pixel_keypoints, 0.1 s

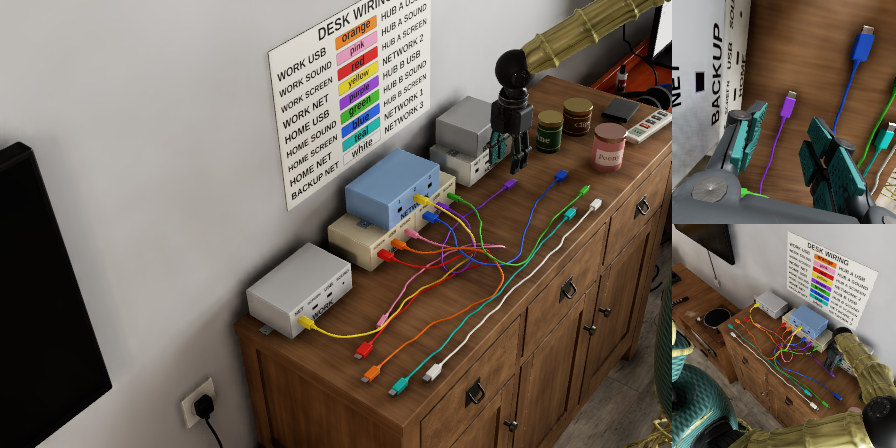R 401 -152 1981, 6 79 61, 69 41 -59, 50. Camera 1211, -6 -78 -62

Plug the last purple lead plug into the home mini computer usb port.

R673335500658393500682410500
